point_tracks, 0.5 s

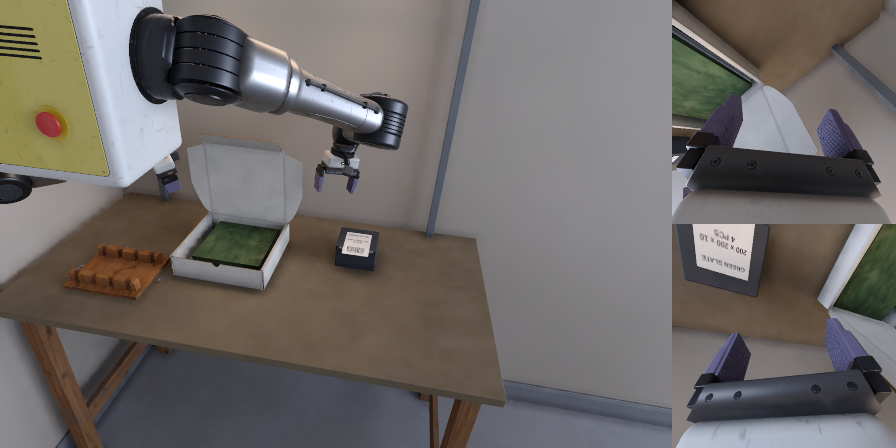R -4 -111 1279, -21 86 47, -92 -2 -39, 94. L -476 -140 1211, -8 47 88, -51 -78 37, 94. Base. Camera 792, 5 -85 -53
0: (342.6, 147.8, 1.223)
1: (351.0, 186.7, 1.301)
2: (315.6, 184.8, 1.256)
10: (153.4, 146.2, 1.105)
11: (158.4, 158.5, 1.232)
12: (173.2, 188.1, 1.190)
base: (0.000, 0.000, 0.000)

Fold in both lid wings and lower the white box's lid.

0: (342.6, 147.7, 1.223)
1: (351.0, 186.6, 1.301)
2: (315.6, 184.7, 1.256)
10: (149.9, 133.5, 1.190)
11: (152.5, 161.0, 1.301)
12: (169.3, 178.1, 1.239)
